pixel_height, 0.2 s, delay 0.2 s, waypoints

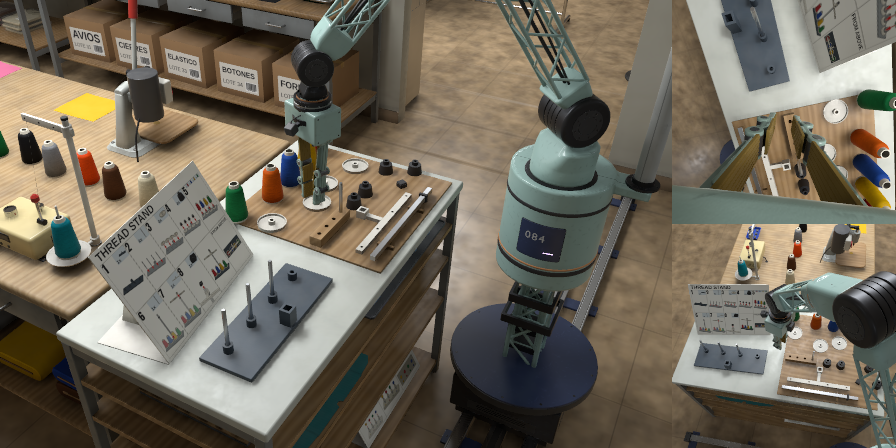R -60 953 1475, -2 100 -2, -65 0 76, 32. Camera 1155, 0 58 81, 100 0 0

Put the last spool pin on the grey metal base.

R330169207502500499500
